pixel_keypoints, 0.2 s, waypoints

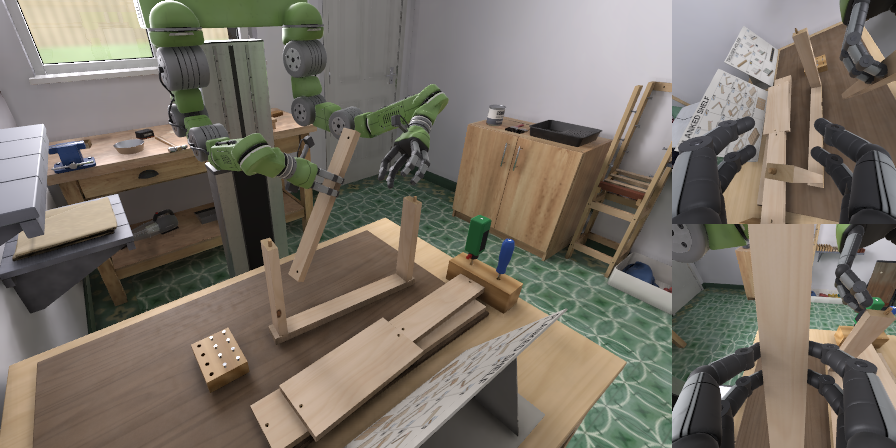R -16 -111 947, 66 17 73, 65 35 -67, 40, tips 18 -27 145, 18 29 146, -18 29 146, -18 -27 146. L 157 -117 876, -41 86 -29, -55 2 84, 66, tips 18 41 147, 18 -41 146, -18 -41 146, -18 41 146. Base. Camera 700, -1 -86 -52

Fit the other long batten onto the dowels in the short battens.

R463425464496424452506428458t500541477i500442461m500443462r500555463 L566389523531434514553427506t500500500i500500500m500500500r500500500 B500500500
